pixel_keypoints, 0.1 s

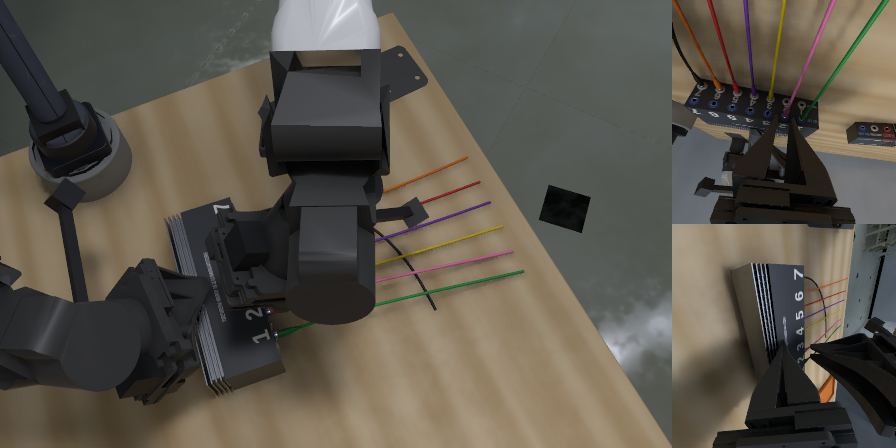R -130 57 630, 64 2 76, 60 -63 -49, 0. L -49 68 621, -48 54 69, 33 84 -43, 16. Camera 643, -4 -44 -90

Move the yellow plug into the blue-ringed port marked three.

R245599500358597500368578500 L511488491453623490441571491
